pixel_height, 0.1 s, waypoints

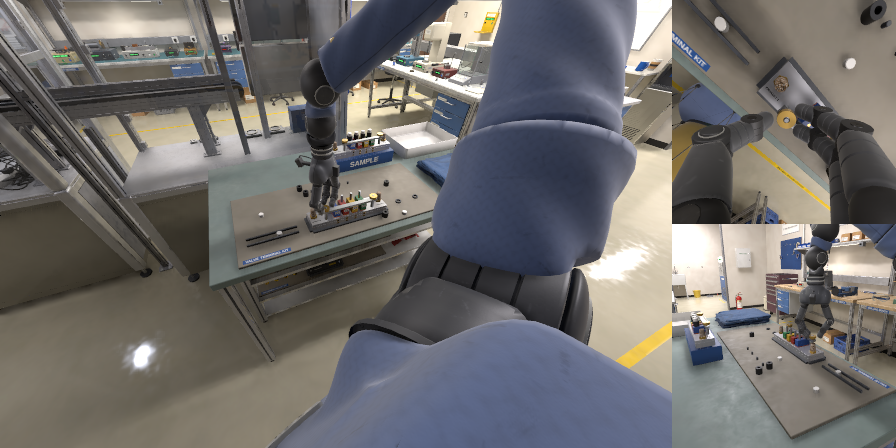R -38 480 583, 0 100 0, 41 0 91, 26, tips 0 -25 176, 15 23 178, -15 24 178. Base. Head -48 44. Camera 585, 0 70 72, 100 0 0

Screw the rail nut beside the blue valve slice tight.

R323204105500500500491t500505500i500496500m500496500 B500500500 E504500
